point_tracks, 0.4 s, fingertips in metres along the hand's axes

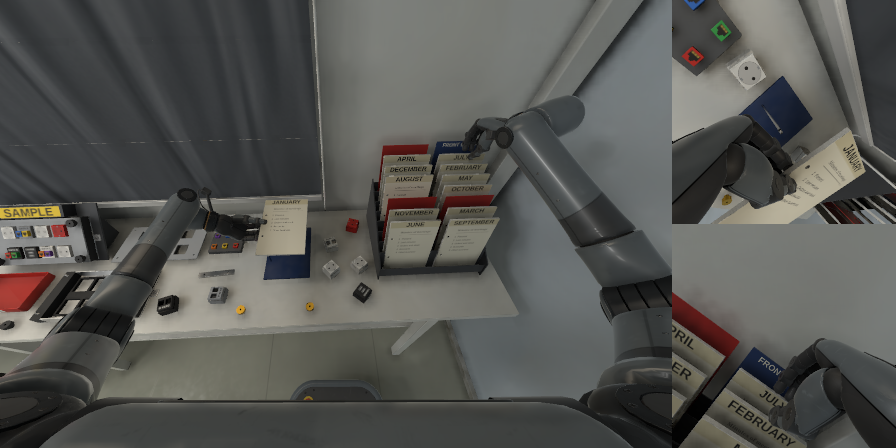R 394 -214 655, -2 43 90, -4 -90 43, 15, tips 17 31 124, 25 63 125, 6 62 124, -14 62 120. L -237 -1 733, 99 -10 -2, -7 -53 -84, 0, tips 16 -38 124, 24 -53 125, 6 -54 124, -13 -54 121. Base. Head 0 50. Camera 722, 0 -64 -77
0: (497.5, 114.2, 0.547)
1: (471.4, 154.4, 0.648)
2: (467.8, 145.2, 0.663)
3 thumb: (0.017, 0.031, 0.124)
4 index: (0.025, 0.063, 0.125)
5 middle: (0.006, 0.062, 0.124)
6 ring: (-0.014, 0.062, 0.120)
10: (226.5, 226.2, 0.735)
11: (261.7, 220.9, 0.725)
12: (263.7, 224.2, 0.742)
13 thumb: (0.016, -0.038, 0.124)
14 index: (0.024, -0.053, 0.125)
15 middle: (0.006, -0.054, 0.124)
16 ring: (-0.013, -0.054, 0.121)
base: (0.000, 0.000, 0.000)
head: (-0.002, 0.880)

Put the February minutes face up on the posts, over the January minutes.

0: (500.5, 114.9, 0.549)
1: (474.1, 154.4, 0.651)
2: (470.6, 145.0, 0.666)
3 thumb: (0.017, 0.030, 0.124)
5 middle: (0.006, 0.063, 0.124)
10: (229.4, 233.2, 0.766)
11: (263.1, 227.9, 0.755)
12: (265.1, 231.1, 0.772)
13 thumb: (0.021, -0.072, 0.107)
14 index: (0.022, -0.033, 0.114)
15 middle: (0.006, -0.047, 0.121)
16 ring: (-0.013, -0.049, 0.119)
